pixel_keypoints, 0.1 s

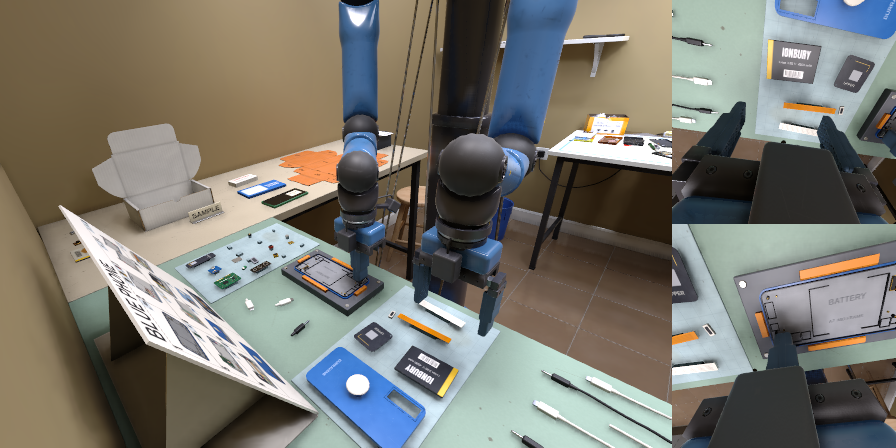R 51 104 693, 6 89 46, -70 -29 65, 0. L 176 127 499, 5 89 45, -71 -29 65, 94. Base. Camera 1252, -6 -89 -46

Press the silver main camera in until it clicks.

R522497501527575501520570501 L623521500 B500500500
